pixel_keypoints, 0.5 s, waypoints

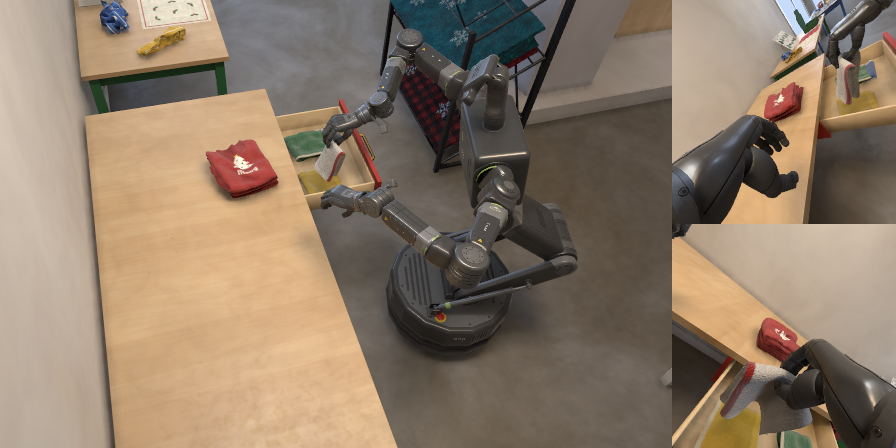R -15 -279 2131, -46 65 61, -83 -8 -55, 3, tips 16 41 123, 21 60 125, 4 58 125, -13 54 122, -27 55 110. L 8 -50 1889, -24 47 85, 71 68 -17, 40, tips 15 -20 124, 21 -74 125, 4 -74 125, -13 -75 122, -28 -77 109. Base. Camera 2383, 6 -62 -78

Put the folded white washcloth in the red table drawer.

R512355534512391541508392545t501515493i500488496m500494497r500499500l500500500 L511445500509486500494464500t500500500i500500500m500500500r500500500l500500500 B500500500
